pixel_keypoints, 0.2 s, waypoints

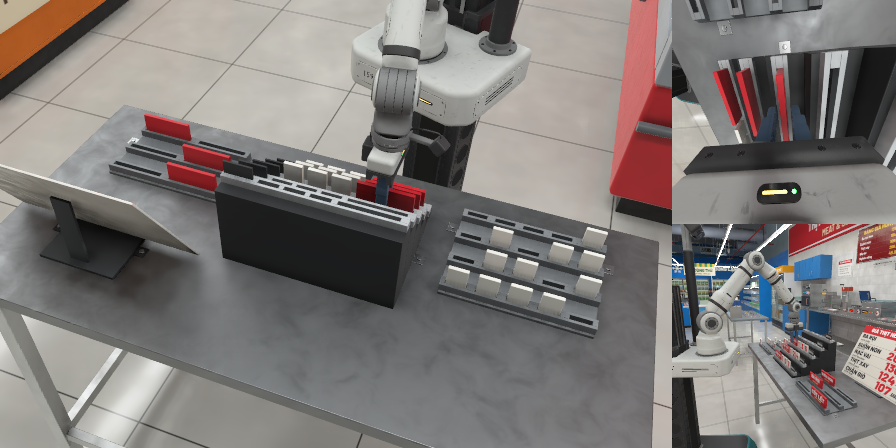R 88 -53 1250, -4 72 70, -35 64 -68, 20. Base. Camera 957, 3 -71 -70

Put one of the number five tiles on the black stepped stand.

R557360487554431488547451487 B500500500
